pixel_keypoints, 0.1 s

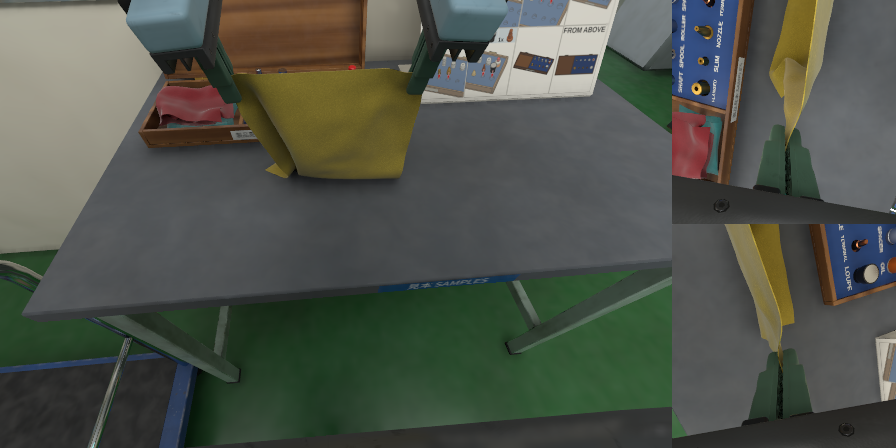R 100 -177 349, -8 34 94, -6 -94 33, 2. L -127 -162 339, 8 34 94, 6 94 -35, 2. Base. Head -4 53. Camera 353, 0 -60 -80

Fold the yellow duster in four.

R629125499580293502578277497 L329132501393306503394289498 B500500500
